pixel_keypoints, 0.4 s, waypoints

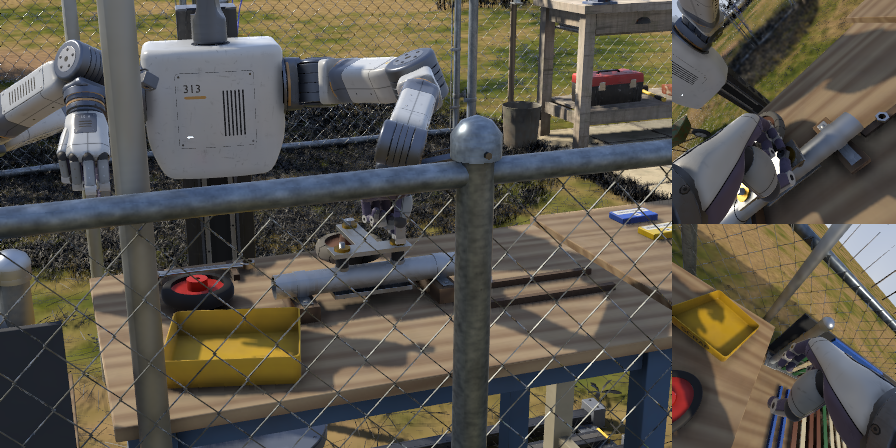R -368 -37 1507, 2 95 31, 17 31 -94, 48, tips 15 15 124, 24 78 125, 6 79 125, -10 40 66, -21 39 60. L 102 31 1646, 3 95 31, 17 30 -94, 4, tips 17 -33 105, 18 -60 107, 6 -43 71, -10 -40 63, -21 -40 57. Base. Camera 651, -2 -95 -31

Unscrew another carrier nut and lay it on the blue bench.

R259351500268454502265473499t500500500i500500500m500500500r500500500l501500500 L559425499565527503555526494t501491497i502509496m500500495r500500495l500500497 B500500500
